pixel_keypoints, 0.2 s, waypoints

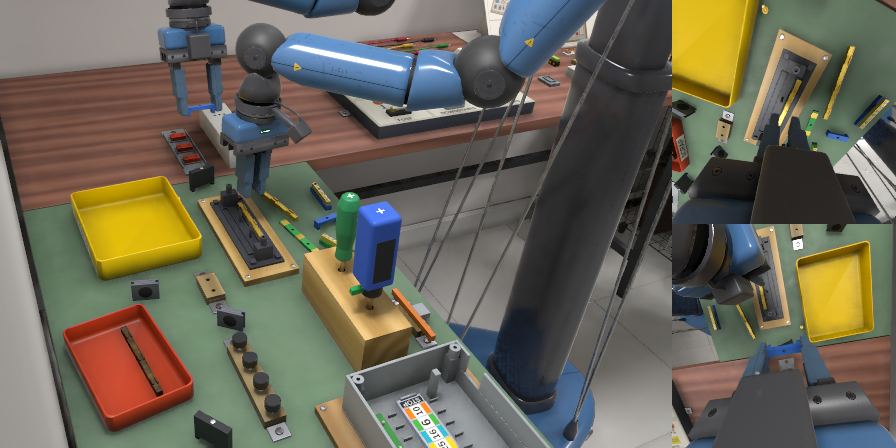R -221 -193 1123, 4 93 37, -89 20 -40, 45. L -135 -60 1107, -13 84 53, 77 -25 58, 16. Base. Camera 684, 8 -82 -57

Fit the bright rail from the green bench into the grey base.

R356207500380318498347324502 L441322571444416567427423568 B500500500
